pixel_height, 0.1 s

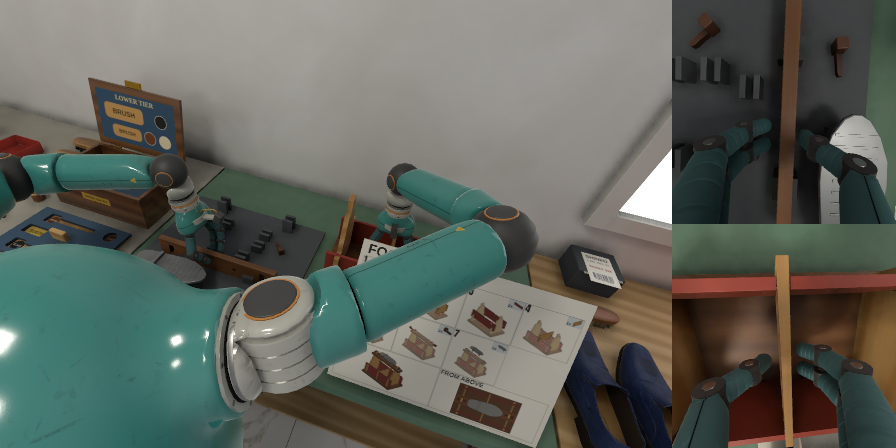R 214 635 614, 8 100 -3, 96 -9 -27, 26, tips 0 -22 145, 12 21 147, -12 21 147. L -239 652 592, 25 97 -5, -30 3 -95, 27, tips 0 23 146, 12 -22 146, -12 -22 146. Base. Camera 711, 7 66 75, 99 -11 0

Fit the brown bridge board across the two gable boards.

R389255076500500500501t500499500i500500500m500500500 L210252059500500500494t500496500i500504500m500504500 B500500500
